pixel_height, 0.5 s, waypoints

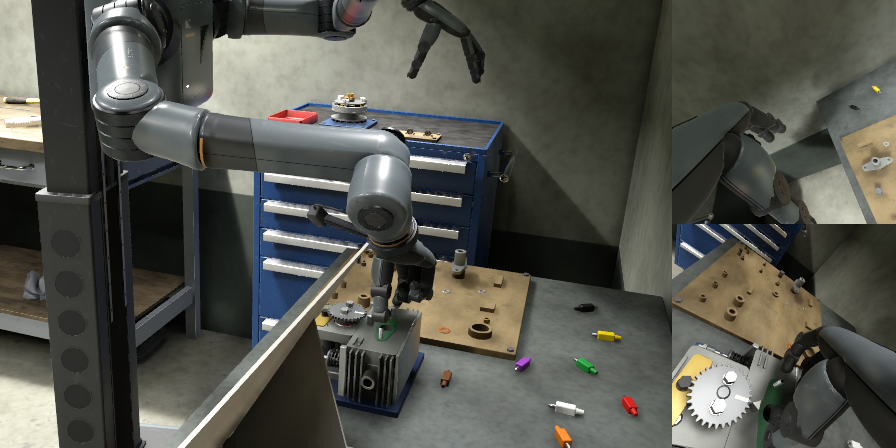R 102 440 928, 0 100 -3, 52 3 85, 24, tips 18 17 107, 26 71 109, 6 44 74, -13 40 66. L 211 160 1390, 0 100 0, -100 0 9, 96, tips 17 13 122, 29 -106 123, 6 -107 125, -18 -107 121. Base. Camera 522, 1 32 95, 100 -4 0

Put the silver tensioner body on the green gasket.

R395302099500500500496t500504500i500500500m500500500r500500500 L443073362 B500500499
